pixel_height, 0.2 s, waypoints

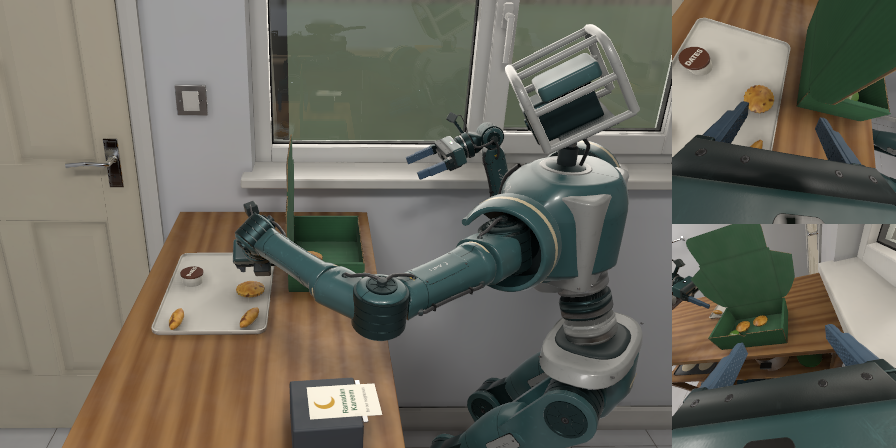R 220 563 1580, -92 38 -13, -14 0 99, 110. L -141 657 1199, 1 70 71, 100 -3 2, 94. Base. Camera 765, 1 42 91, 100 -1 0

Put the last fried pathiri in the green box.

R416166202 L248264099509506503500 B500500500
